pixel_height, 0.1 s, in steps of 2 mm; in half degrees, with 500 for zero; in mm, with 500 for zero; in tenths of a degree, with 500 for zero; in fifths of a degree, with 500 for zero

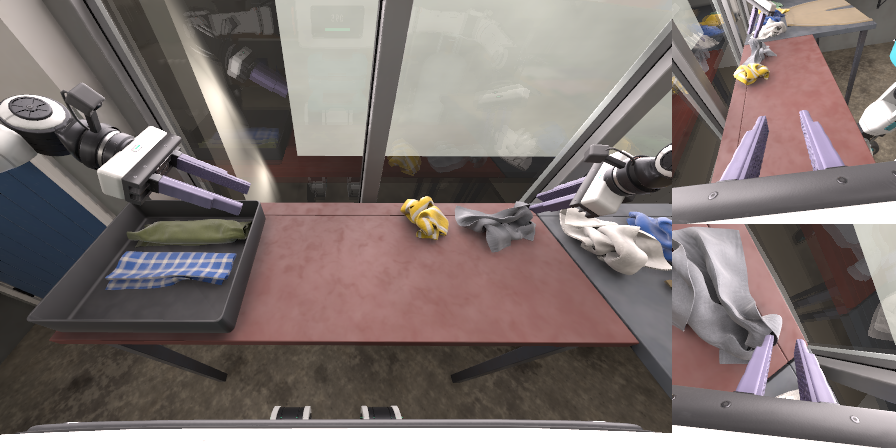R 539 407 431, -2 85 53, 60 -41 68, 30. L -176 272 305, 87 50 0, 0 0 -100, 44. Base. Head 0 49. Camera 1279, 0 75 66, 100 0 0

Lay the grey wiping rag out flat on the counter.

R539202435500500500500 L238196503500500500500 B500500500
